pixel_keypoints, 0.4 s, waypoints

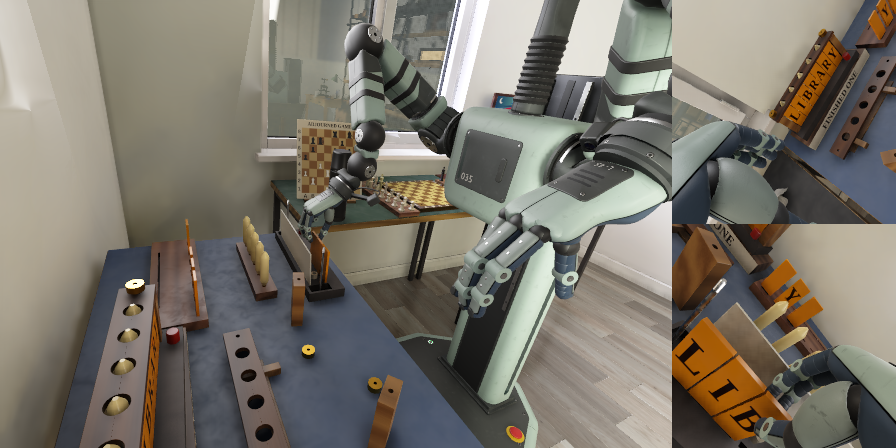R -51 30 810, -18 91 38, -90 1 -44, 14, tips 12 25 104, 20 51 105, 5 52 106, -8 36 49. L 154 56 289, -11 91 41, 98 3 20, 81, tips 13 10 103, 18 -89 104, 3 -89 105, -11 -90 102. Base. Camera 463, 10 -91 -41

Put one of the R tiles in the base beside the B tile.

R486446499485516502470516497t500499500i500503500m501502499r500499505 L731387500 B500500500
